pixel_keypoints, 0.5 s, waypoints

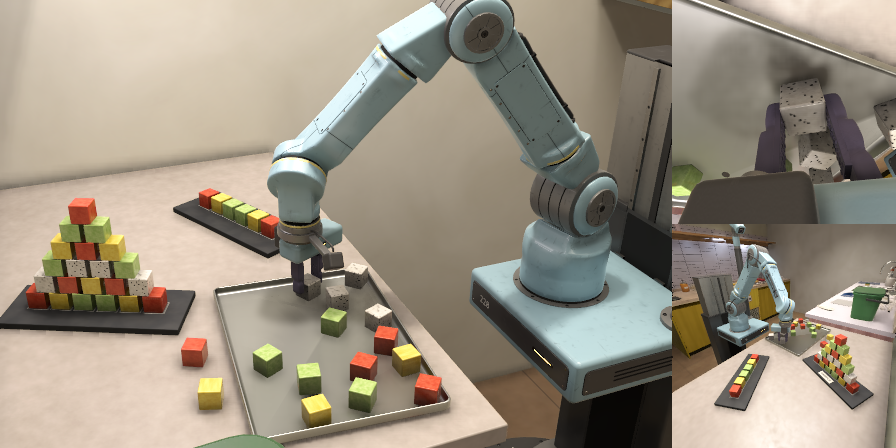R -56 96 1218, 0 89 45, 68 -33 66, 30. Base. Camera 1543, 0 -89 -45

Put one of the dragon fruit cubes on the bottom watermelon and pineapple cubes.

R457453500448562502468548499
